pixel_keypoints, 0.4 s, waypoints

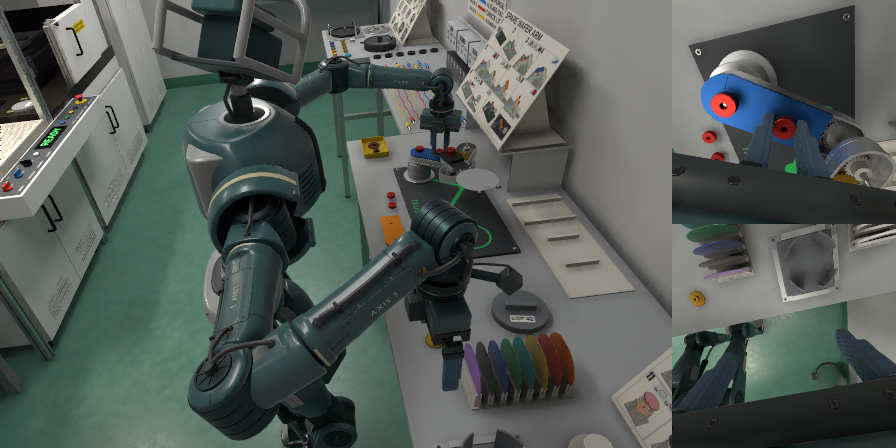R 145 175 705, 9 80 60, 10 59 -80, 110. L 307 -219 1467, 9 80 59, 94 14 -32, 23. Base. Camera 837, -9 -80 -60

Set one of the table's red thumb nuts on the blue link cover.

R603590502589630501613738501 L603332501604392497600385504 B500500500
